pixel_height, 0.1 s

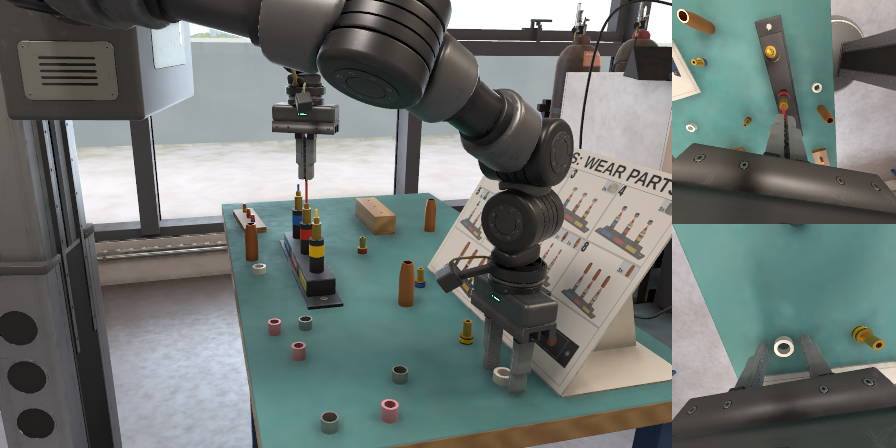R 220 399 619, 0 100 0, -31 0 95, 46. L -52 222 980, 0 100 0, -98 0 21, 3. Base. Camera 414, 0 31 95, 100 -1 0

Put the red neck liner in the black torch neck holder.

R503369016 L305185167500500500497 B500500500
